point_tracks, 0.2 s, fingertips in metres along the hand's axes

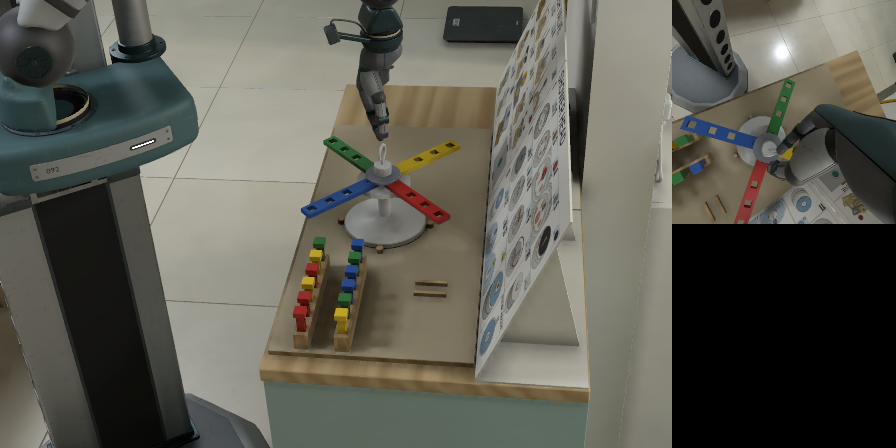R 72 -148 1677, 19 98 -1, -15 4 99, 6, tips 16 32 124, 15 61 125, 7 44 74. Base. Camera 1061, -6 -81 -59
0: (366.0, 55.4, 1.678)
1: (381.9, 128.8, 1.665)
2: (378.8, 130.8, 1.690)
3 thumb: (0.016, 0.032, 0.124)
4 index: (0.015, 0.061, 0.125)
5 middle: (0.007, 0.044, 0.074)
base: (0.000, 0.000, 0.000)

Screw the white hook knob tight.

0: (346.6, 61.6, 1.668)
1: (383.5, 128.7, 1.667)
2: (375.4, 132.3, 1.689)
4 index: (0.015, 0.062, 0.126)
